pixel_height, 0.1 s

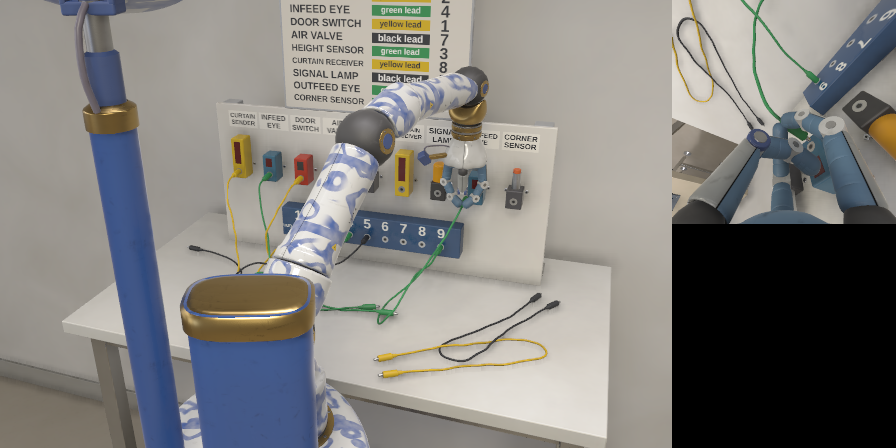R 251 557 1325, 1 100 6, 25 -7 97, 12, tips 0 28 100, 7 1 142, -7 -1 142. Base. Camera 781, -1 41 91, 100 2 0

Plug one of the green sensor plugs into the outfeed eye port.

R463202224500500500499t500500500i487498492m515499491 B500500500
